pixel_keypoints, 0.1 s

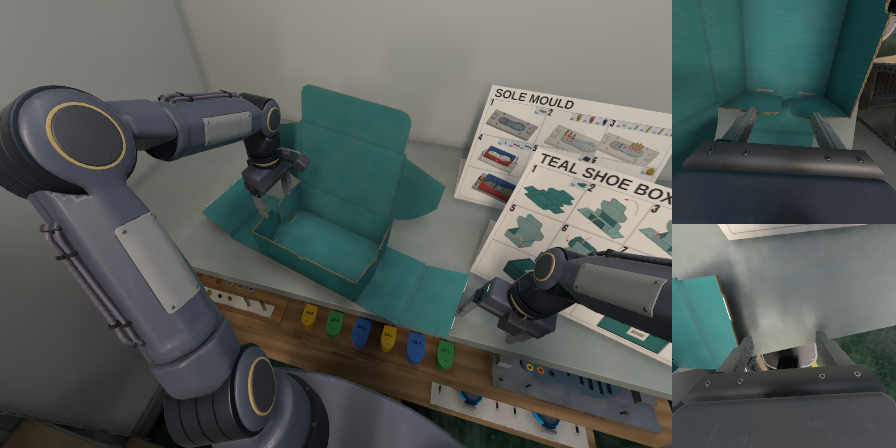R 305 201 609, -12 57 81, 86 48 -21, 90. L -144 -56 722, 1 63 78, -50 67 -54, 79. Base. Head 23 50. Camera 631, 0 -64 -77

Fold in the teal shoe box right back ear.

R685617508626629505672669509 L430409508425489503452448509 B500500500 E500500
